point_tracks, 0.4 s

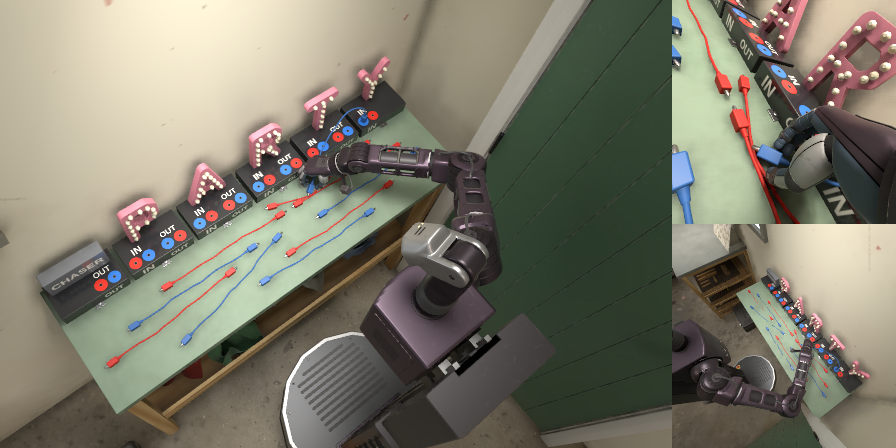R -67 -109 1609, -20 46 87, -94 -35 -3, 21, tips 12 22 104, 20 56 105, 5 56 105, -8 34 55, -18 33 50. Base. Camera 2285, 11 -41 -90
0: (318.1, 159.3, 1.505)
1: (317.6, 186.0, 1.609)
2: (303.4, 180.7, 1.608)
3: (0.012, 0.022, 0.104)
4: (0.020, 0.056, 0.105)
5: (0.005, 0.056, 0.105)
6: (-0.008, 0.034, 0.055)
7: (-0.018, 0.033, 0.050)
base: (0.000, 0.000, 0.000)

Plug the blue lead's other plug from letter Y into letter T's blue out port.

0: (318.3, 159.6, 1.505)
1: (316.1, 185.7, 1.609)
2: (305.2, 181.7, 1.608)
3: (0.012, 0.026, 0.104)
4: (0.020, 0.050, 0.105)
5: (0.005, 0.052, 0.105)
7: (-0.017, 0.033, 0.050)
